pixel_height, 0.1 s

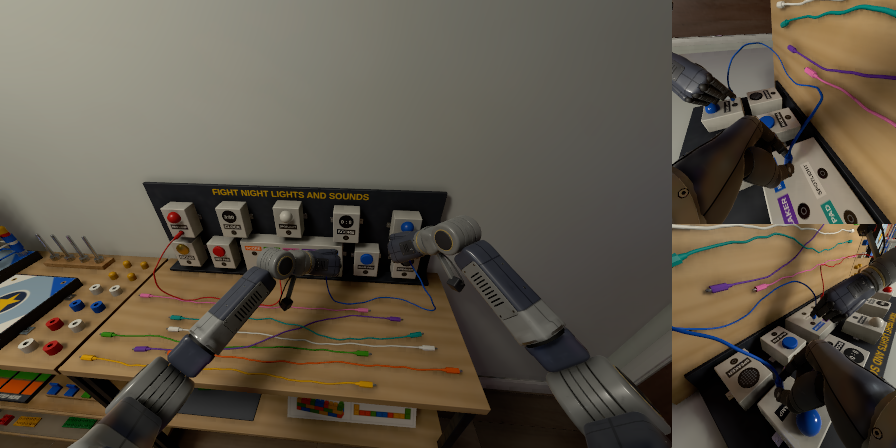R 204 443 546, 32 54 78, -90 42 7, 2, tips 13 35 124, 16 58 125, 7 44 65, -10 42 57, -22 41 52. L -26 516 565, 1 59 81, -99 -9 7, 2, tips 13 -35 125, 16 -57 126, 7 -45 65, -10 -43 58, -22 -42 53. Base. Camera 626, 0 54 84, 100 0 0

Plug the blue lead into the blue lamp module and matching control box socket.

R405250184499501500498t502508498i501492498m500500499r500500500l500500500 L327264111499500500498t501489497i502511496m500500500r500500500l500500500 B500500500
